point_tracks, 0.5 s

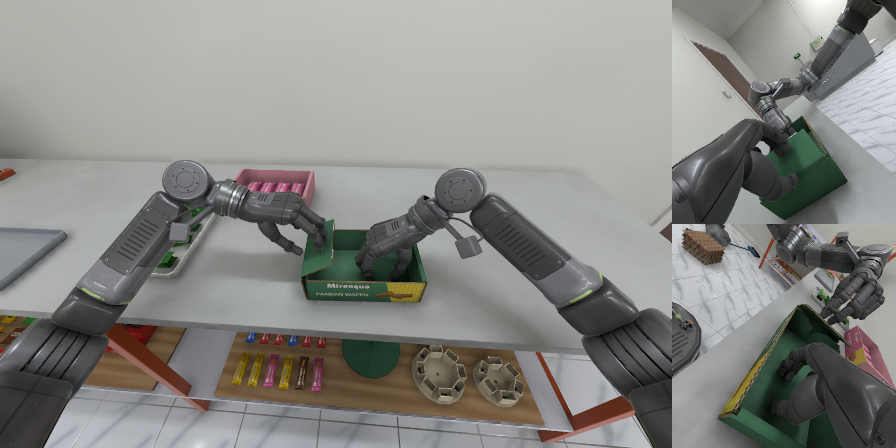R 95 101 522, 1 75 67, -100 1 0, 31, tips 16 23 125, 24 70 125, 6 70 125, -10 40 66, -21 39 59. L -54 41 479, 51 67 53, -85 34 40, 32, tips 15 -24 124, 24 -70 125, 6 -71 126, -10 -40 66, -22 -39 60. Base. Head 4 28. Camera 1221, -2 -75 -66
0: (389.4, 229.9, 0.442)
1: (394.0, 272.3, 0.522)
2: (368.9, 272.6, 0.522)
3: (0.016, 0.023, 0.125)
4: (0.024, 0.070, 0.125)
5: (0.006, 0.070, 0.125)
6: (-0.010, 0.040, 0.066)
7: (-0.021, 0.039, 0.059)
10: (264.3, 198.9, 0.415)
11: (295.5, 249.0, 0.489)
12: (317.8, 240.7, 0.469)
13: (0.015, -0.024, 0.124)
14: (0.024, -0.070, 0.125)
15: (0.006, -0.071, 0.126)
16: (-0.010, -0.040, 0.066)
17: (-0.022, -0.039, 0.060)
base: (0.000, 0.000, 0.000)
head: (0.069, 0.489)

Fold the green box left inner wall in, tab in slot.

0: (389.7, 233.8, 0.448)
1: (393.3, 275.4, 0.528)
2: (369.1, 275.5, 0.528)
3: (0.013, 0.024, 0.125)
7: (-0.022, 0.039, 0.059)
10: (264.5, 199.6, 0.417)
11: (295.7, 249.4, 0.491)
12: (317.6, 241.2, 0.471)
15: (0.006, -0.070, 0.125)
16: (-0.010, -0.040, 0.067)
17: (-0.021, -0.038, 0.060)
